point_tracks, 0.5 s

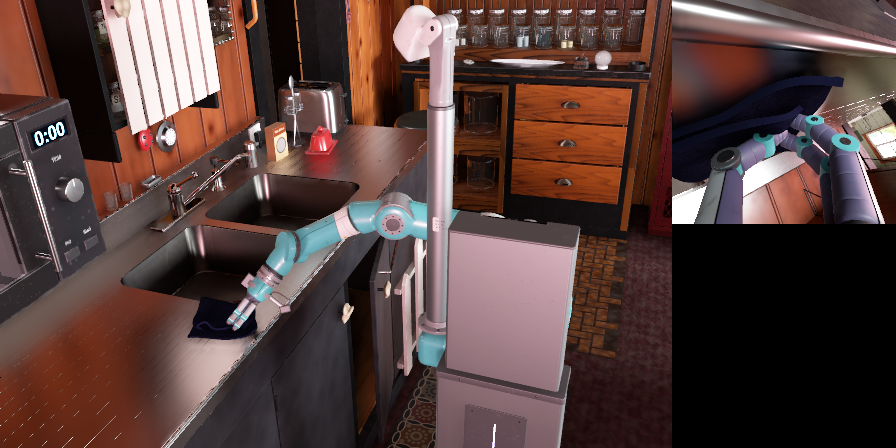R -243 234 1603, -61 79 2, 6 7 -100, 0, tips 0 -4 119, 10 9 122, -10 1 120. Camera 1839, -7 -89 -45
0: (263.6, 281.8, 1.600)
1: (233.0, 320.6, 1.613)
2: (232.2, 322.4, 1.593)
3: (0.000, -0.004, 0.119)
4: (0.010, 0.009, 0.122)
5: (-0.010, 0.001, 0.120)

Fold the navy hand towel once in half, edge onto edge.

0: (260.1, 288.3, 1.583)
1: (229.6, 329.1, 1.587)
2: (229.2, 330.6, 1.567)
3: (0.000, 0.002, 0.116)
4: (0.010, 0.000, 0.119)
5: (-0.010, -0.003, 0.118)
